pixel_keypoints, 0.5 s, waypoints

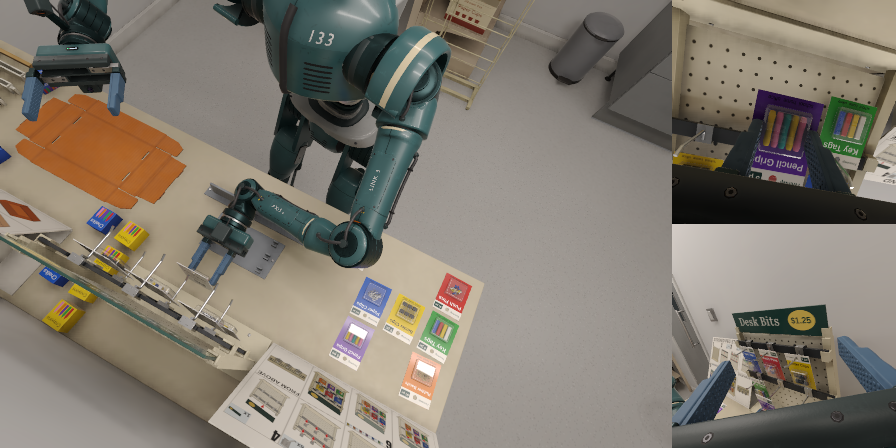R -420 -184 550, 17 90 -39, -98 12 -16, 110. L -292 110 755, -45 86 -26, 89 44 -9, 46. Base. Camera 878, 9 -40 -91

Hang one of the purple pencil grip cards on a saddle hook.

R247246500282323500193330500 L390517497370596496348578496 B500500500
